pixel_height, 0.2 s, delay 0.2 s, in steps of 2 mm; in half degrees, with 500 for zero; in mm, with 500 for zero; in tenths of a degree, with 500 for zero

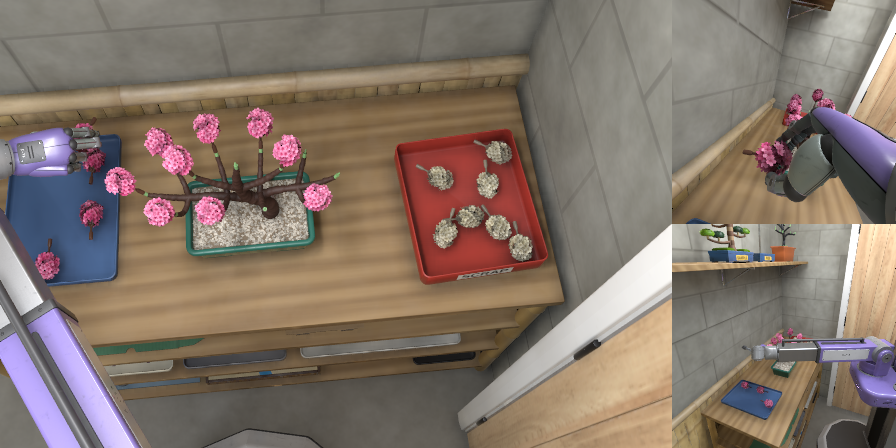R -444 1055 606, 26 83 49, 95 -31 2, 40, tips 15 16 122, 24 71 123, 5 71 123, -8 28 65, -17 31 57. Base. Camera 2053, 0 92 39, 100 0 0

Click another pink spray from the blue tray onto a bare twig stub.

R120118543480501498485t501521495i498488498m500489497r500500499l501499501 B500500500
